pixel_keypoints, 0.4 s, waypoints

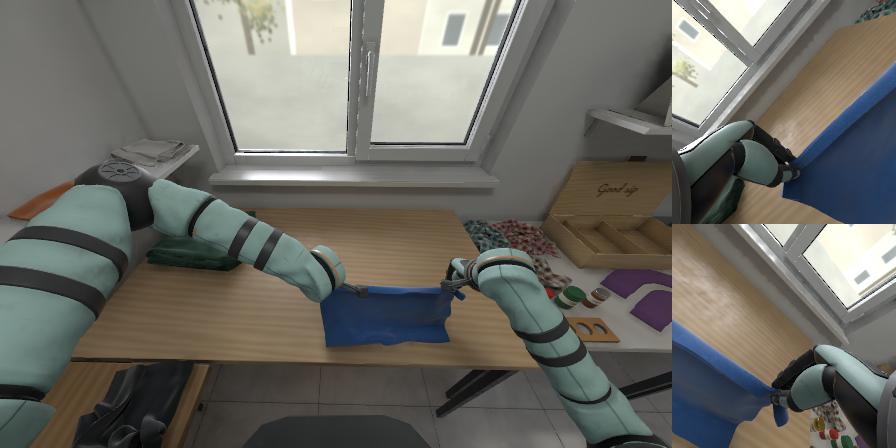R 283 153 554, 0 76 65, 20 -64 74, 0, tips 8 32 105, 17 44 105, 4 46 106. L -15 150 558, 0 75 66, -2 66 -75, 0, tips 15 -31 105, 18 -44 106, 4 -42 104. Base. Head 0 40. Camera 1534, 0 -76 -66

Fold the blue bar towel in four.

R611534607596578608596573596t506520492i499489495m500493497 L487531608488577604488568600t501479491i498516493m501502498 B500500500
